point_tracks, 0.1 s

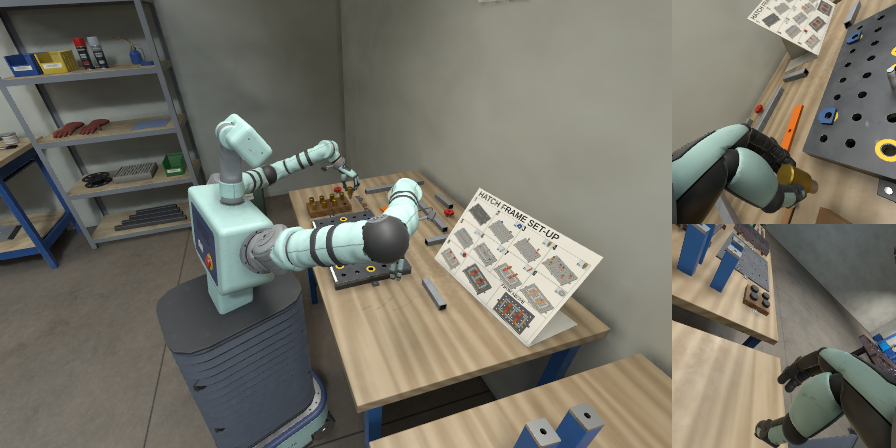R 172 124 884, 6 84 54, -34 53 -78, 45, tips 12 10 104, 18 68 105, 3 68 106. L 64 -156 1459, 5 84 54, -97 -10 24, 17, tips 13 -23 104, 18 -53 105, 3 -52 105. Base. Camera 762, -5 -84 -54
0: (400.4, 232.1, 0.819)
1: (400.3, 261.0, 0.909)
2: (395.7, 276.2, 0.858)
3: (0.012, 0.010, 0.104)
4: (0.018, 0.068, 0.105)
5: (0.003, 0.068, 0.106)
10: (348.5, 163.2, 1.393)
11: (345.2, 188.0, 1.463)
12: (353.3, 188.6, 1.454)
13: (0.013, -0.023, 0.104)
14: (0.018, -0.053, 0.105)
15: (0.003, -0.052, 0.105)
base: (0.000, 0.000, 0.000)

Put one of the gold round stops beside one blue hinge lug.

0: (400.6, 232.2, 0.818)
1: (400.5, 261.1, 0.909)
2: (395.8, 276.4, 0.858)
4: (0.018, 0.069, 0.105)
5: (0.003, 0.069, 0.106)
10: (355.5, 168.5, 1.359)
11: (353.4, 193.7, 1.427)
12: (358.5, 194.1, 1.421)
13: (0.014, -0.035, 0.101)
14: (0.018, -0.044, 0.103)
15: (0.003, -0.049, 0.104)
